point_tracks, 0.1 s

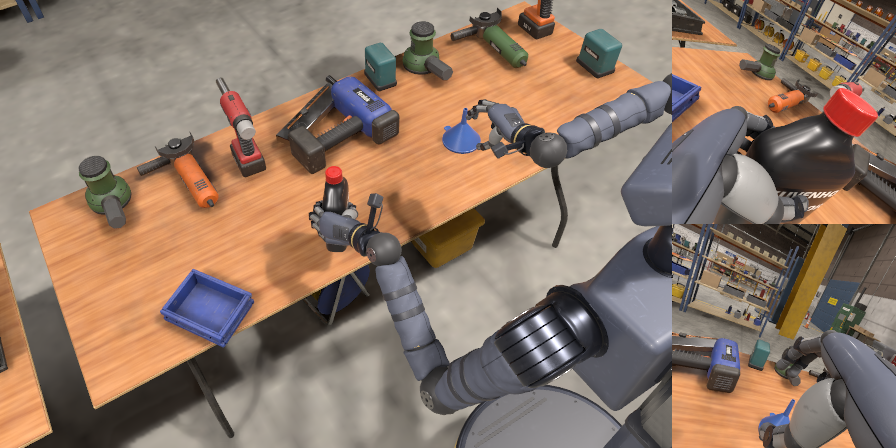R 336 -222 1398, -36 15 92, -20 -98 8, 58, tips 14 10 124, 24 84 125, 6 84 125, -10 40 66, -22 39 60. L -1 -42 1397, 2 -42 91, 100 1 -2, 51, tips 15 -14 124, 20 -80 125, 4 -81 126, -13 -81 121, -28 -78 109. Camera 1992, -6 -63 -78
0: (507.5, 113.3, 1.288)
1: (479.6, 145.6, 1.395)
2: (472.2, 114.0, 1.402)
3: (0.014, 0.010, 0.124)
4: (0.024, 0.084, 0.125)
5: (0.006, 0.084, 0.125)
6: (-0.010, 0.040, 0.066)
7: (-0.022, 0.039, 0.060)
10: (333.5, 226.8, 1.288)
11: (349.6, 205.4, 1.396)
12: (319.6, 205.2, 1.397)
13: (0.015, -0.014, 0.124)
14: (0.020, -0.080, 0.125)
15: (0.004, -0.081, 0.126)
16: (-0.013, -0.081, 0.121)
17: (-0.028, -0.078, 0.109)

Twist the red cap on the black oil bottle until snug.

0: (512.7, 114.0, 1.289)
1: (483.1, 145.3, 1.396)
2: (475.2, 113.6, 1.400)
4: (0.024, 0.083, 0.125)
5: (0.006, 0.083, 0.125)
7: (-0.022, 0.040, 0.060)
10: (320.6, 235.3, 1.275)
11: (327.5, 212.4, 1.386)
12: (303.8, 215.1, 1.382)
13: (0.017, -0.037, 0.119)
14: (0.020, -0.068, 0.123)
15: (0.004, -0.076, 0.125)
16: (-0.012, -0.077, 0.121)
17: (-0.028, -0.077, 0.109)
